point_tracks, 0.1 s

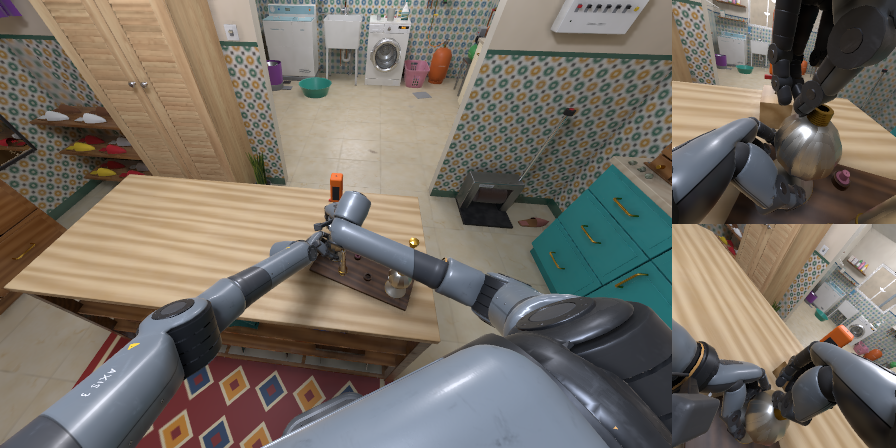R -7 19 778, 0 66 75, -30 -72 63, 8, tips 22 41 121, 25 65 125, 6 65 125, -13 40 65. L -8 94 861, 69 47 55, 8 71 -70, 27, tips 22 -14 124, 26 -72 124, 6 -44 70, -13 -41 62. Base. Camera 739, 0 -66 -75
0: (332.6, 202.1, 0.687)
1: (334.2, 232.0, 0.769)
2: (331.7, 225.7, 0.787)
3: (0.022, 0.041, 0.121)
4: (0.025, 0.065, 0.125)
5: (0.006, 0.065, 0.125)
6: (-0.013, 0.040, 0.065)
10: (307.7, 234.4, 0.795)
11: (333.3, 254.4, 0.844)
12: (332.4, 244.1, 0.878)
13: (0.022, -0.014, 0.124)
14: (0.026, -0.072, 0.124)
15: (0.006, -0.044, 0.070)
16: (-0.013, -0.041, 0.062)
base: (0.000, 0.000, 0.000)

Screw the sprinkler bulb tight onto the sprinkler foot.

0: (334.2, 203.4, 0.692)
1: (339.7, 234.6, 0.769)
2: (328.7, 225.6, 0.794)
3: (0.012, 0.016, 0.125)
5: (0.006, 0.066, 0.125)
6: (-0.013, 0.041, 0.066)
10: (307.2, 236.8, 0.804)
11: (331.9, 255.5, 0.858)
12: (331.3, 248.7, 0.881)
13: (0.017, -0.027, 0.122)
14: (0.025, -0.067, 0.124)
16: (-0.013, -0.041, 0.063)
